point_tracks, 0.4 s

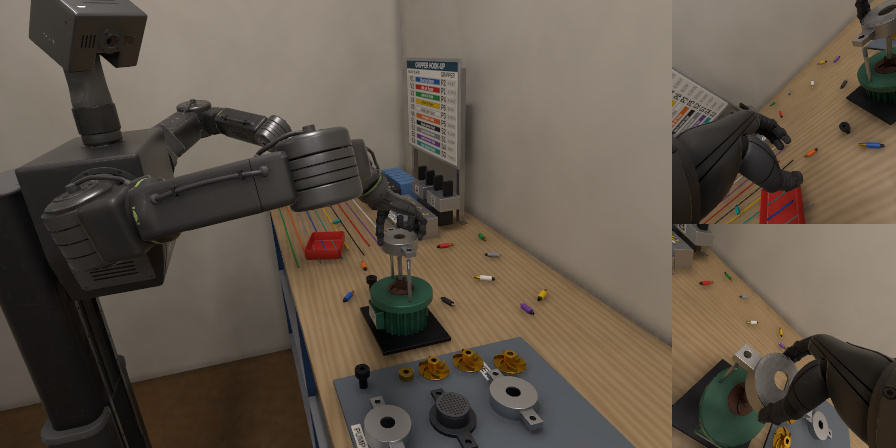R 131 28 933, 9 92 37, 97 -17 17, 68, tips 13 0 105, 20 81 106, 5 81 106, -8 36 48, -19 35 43. L -39 -68 1158, 9 92 37, -97 17 -17, 38, tips 12 -14 104, 20 -65 106, 6 -65 106, -9 -34 55, -18 -33 50. Base. Camera 604, -9 -92 -37
0: (395.5, 181.1, 0.889)
1: (377.7, 240.0, 0.926)
2: (418.0, 232.7, 0.941)
3: (0.013, 0.000, 0.105)
4: (0.020, 0.081, 0.106)
5: (0.005, 0.081, 0.106)
6: (-0.008, 0.036, 0.048)
7: (-0.019, 0.035, 0.043)
10: (314.8, 151.2, 1.113)
11: (308.9, 198.6, 1.153)
12: (330.8, 195.1, 1.163)
13: (0.012, -0.014, 0.104)
14: (0.020, -0.065, 0.106)
15: (0.006, -0.065, 0.106)
16: (-0.009, -0.034, 0.055)
17: (-0.018, -0.033, 0.050)
base: (0.000, 0.000, 0.000)

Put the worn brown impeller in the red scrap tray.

0: (395.4, 179.1, 0.887)
1: (381.0, 237.6, 0.925)
2: (414.5, 231.6, 0.938)
3: (0.015, 0.031, 0.102)
4: (0.019, 0.066, 0.107)
5: (0.005, 0.068, 0.105)
6: (-0.009, 0.036, 0.048)
7: (-0.018, 0.035, 0.043)
10: (314.7, 151.2, 1.113)
11: (308.7, 198.7, 1.153)
12: (330.8, 195.1, 1.163)
17: (-0.018, -0.033, 0.049)
